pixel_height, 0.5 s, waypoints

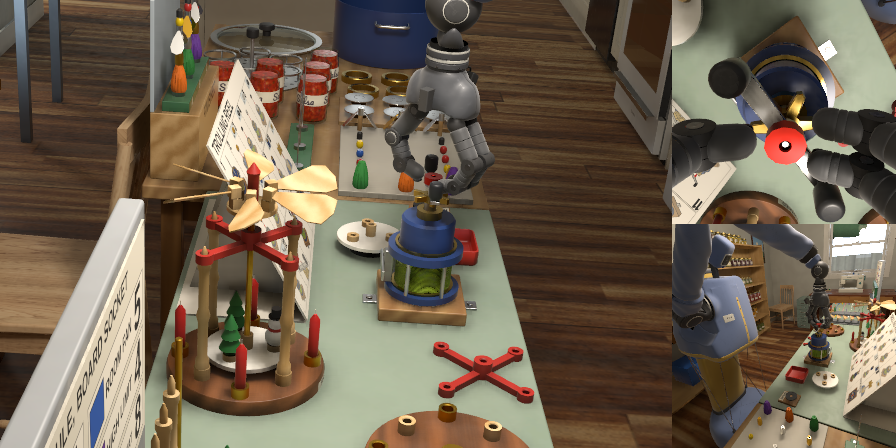R 182 610 1504, -1 100 0, 77 1 -63, 34, tips 0 -29 158, 15 27 160, -15 27 160. Base. Camera 807, 3 41 91, 100 -7 0

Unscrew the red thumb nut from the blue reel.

R431183197500501500487t500506500i500493500m500493500 B500500500
